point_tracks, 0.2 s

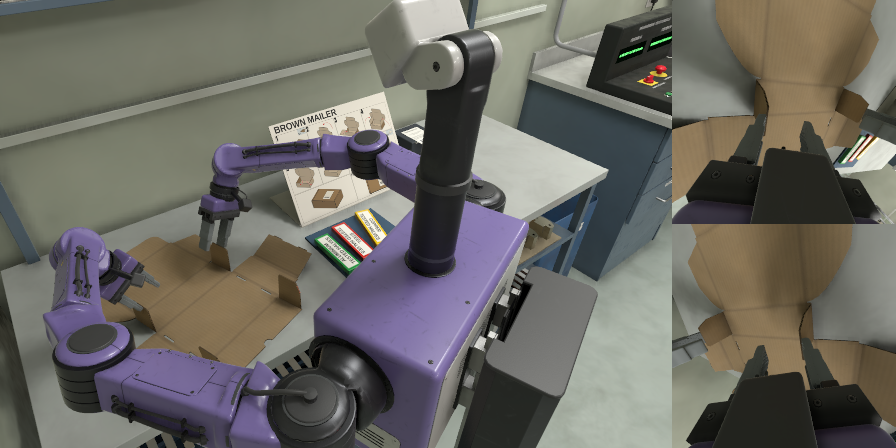R -305 47 1185, -25 93 27, 50 -11 86, 50. L -423 153 1048, 24 48 84, 51 -80 31, 50. Base. Camera 856, -1 -79 -61
0: (221.6, 196.5, 1.153)
1: (202.2, 244.1, 1.155)
2: (222.4, 240.1, 1.215)
10: (107.7, 270.8, 0.947)
11: (152.9, 279.1, 1.059)
12: (132.6, 306.2, 1.037)
base: (0.000, 0.000, 0.000)

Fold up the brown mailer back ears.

0: (217.6, 210.0, 1.158)
1: (199.7, 256.9, 1.163)
2: (215.3, 253.9, 1.210)
10: (118.9, 275.8, 0.977)
11: (160.6, 284.8, 1.087)
12: (146.2, 305.5, 1.071)
